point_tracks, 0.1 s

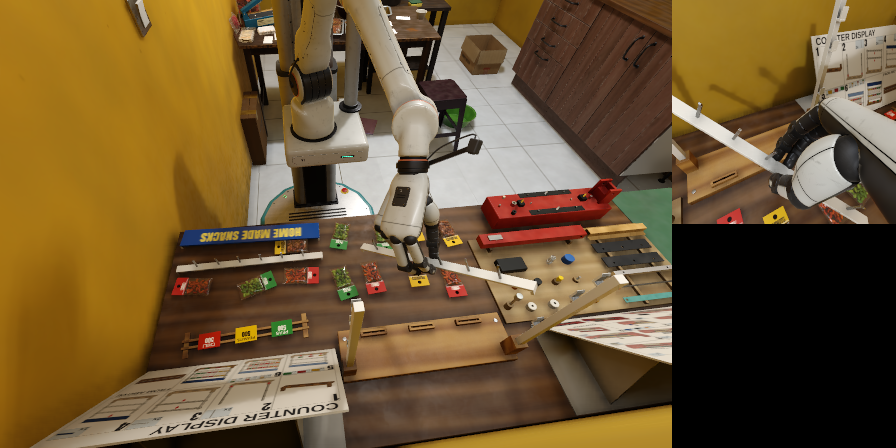R 203 78 656, 44 72 53, -60 68 -43, 15, tips 21 48 176, 33 85 178, 8 85 178, -14 61 80, -31 59 72. Base. Camera 743, 1 -61 -79
0: (411.2, 218.3, 0.592)
1: (431.8, 252.7, 0.664)
2: (424.3, 264.5, 0.648)
3: (0.021, 0.048, 0.176)
4: (0.033, 0.085, 0.178)
5: (0.008, 0.085, 0.178)
6: (-0.014, 0.061, 0.080)
7: (-0.031, 0.059, 0.072)
base: (0.000, 0.000, 0.000)

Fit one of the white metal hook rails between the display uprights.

0: (409.3, 215.0, 0.599)
1: (433.2, 253.7, 0.656)
2: (427.8, 260.2, 0.649)
3: (0.022, 0.061, 0.172)
4: (0.032, 0.078, 0.176)
5: (0.008, 0.079, 0.175)
6: (-0.014, 0.062, 0.079)
7: (-0.030, 0.059, 0.072)
